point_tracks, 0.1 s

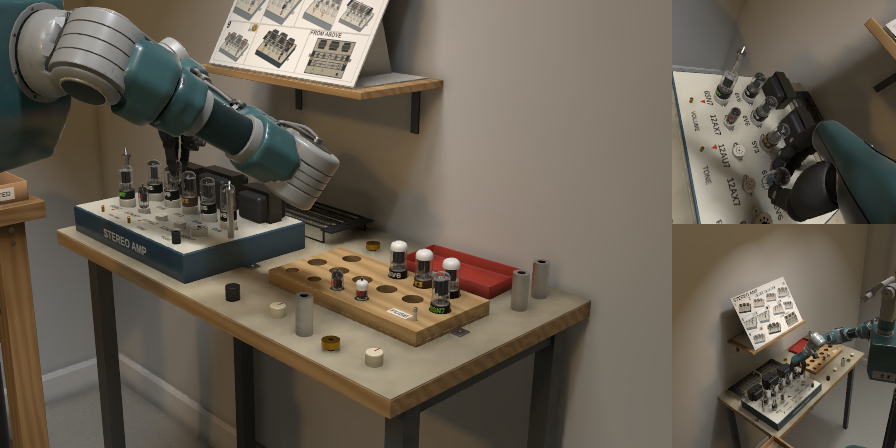R -294 -107 1577, -3 96 29, 10 -29 95, 14, tips 16 32 124, 24 62 125, 6 60 125, -9 41 58, -20 37 55. Base. Camera 1361, 1 -95 -31
0: (173.2, 99.6, 1.542)
1: (172.4, 166.9, 1.561)
2: (177.5, 162.8, 1.593)
3: (0.016, 0.032, 0.124)
4: (0.024, 0.062, 0.125)
5: (0.006, 0.060, 0.125)
6: (-0.009, 0.041, 0.058)
7: (-0.020, 0.037, 0.055)
base: (0.000, 0.000, 0.000)

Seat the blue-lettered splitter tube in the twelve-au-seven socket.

0: (161.4, 106.2, 1.585)
1: (162.2, 170.8, 1.611)
2: (165.4, 168.3, 1.630)
3: (0.017, 0.053, 0.117)
4: (0.022, 0.052, 0.122)
5: (0.006, 0.049, 0.120)
6: (-0.010, 0.040, 0.059)
7: (-0.019, 0.037, 0.055)
